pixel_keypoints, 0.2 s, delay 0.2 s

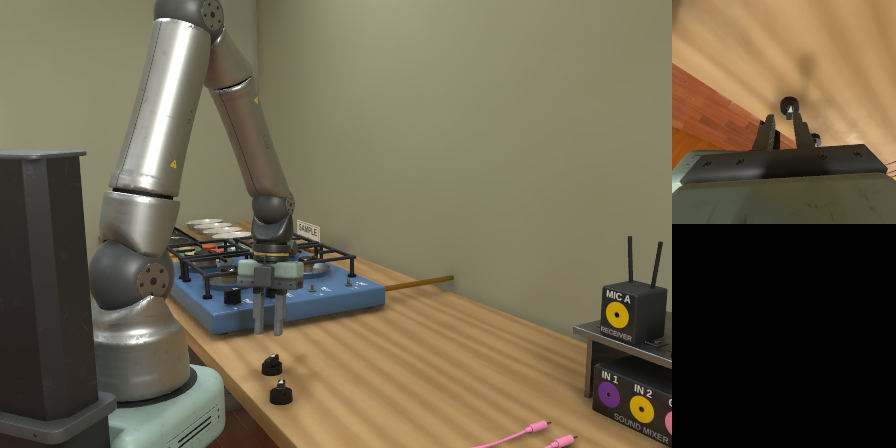R -121 187 1152, -4 100 -1, 97 3 -24, 26. Base. Camera 1307, -1 -99 -17

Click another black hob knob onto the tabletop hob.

R441573488424671491447676484 B500500500
